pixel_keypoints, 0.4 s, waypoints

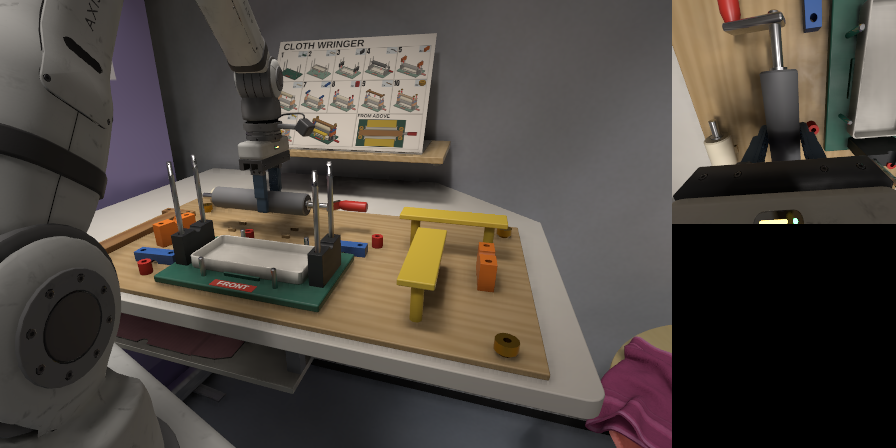R -128 -42 742, 2 94 35, -32 34 -88, 42. Camera 299, -2 -93 -36

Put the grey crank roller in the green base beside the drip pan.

R422294424434396425421403433
